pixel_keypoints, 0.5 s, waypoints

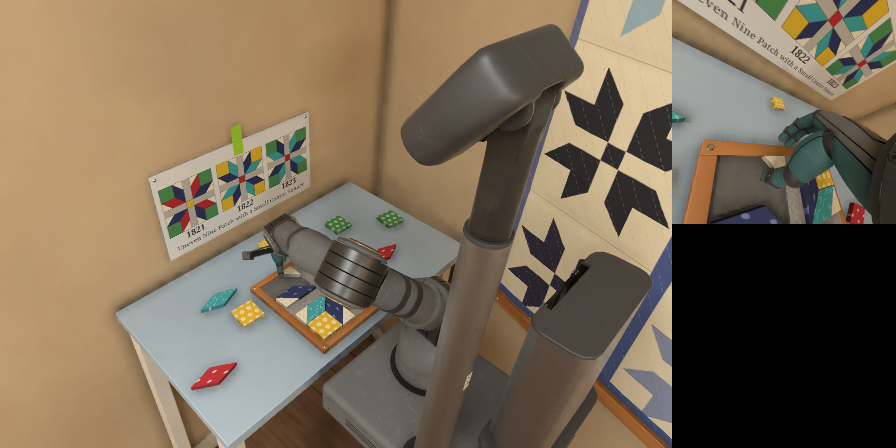R -134 100 1187, -1 78 62, -11 -62 78, 44, tips 13 11 105, 18 68 105, 4 68 106. Base. Camera 1691, 1 -78 -63

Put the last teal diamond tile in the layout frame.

R380535449391609451385578454t500497500i500503500m500503500
